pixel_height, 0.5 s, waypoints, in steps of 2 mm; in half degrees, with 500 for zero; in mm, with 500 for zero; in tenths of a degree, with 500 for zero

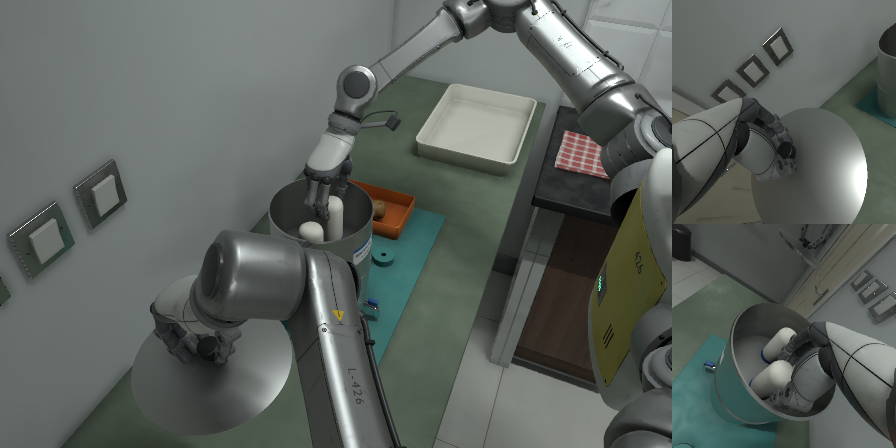R -5 671 840, 0 100 0, -58 0 -82, 45, tips 14 20 134, 26 81 135, 7 81 135, -11 46 60. L -156 557 412, 0 100 0, 83 0 -56, 22, tips 15 -30 134, 25 -68 135, 6 -68 135, -11 -63 131. Base. Camera 1775, 0 65 76, 100 -1 0

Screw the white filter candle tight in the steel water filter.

R330204552500393500504t500498500i500503500m500502500r500499500 L208344610500500500485t494481495i498511496m500505498r500499500 B500500500
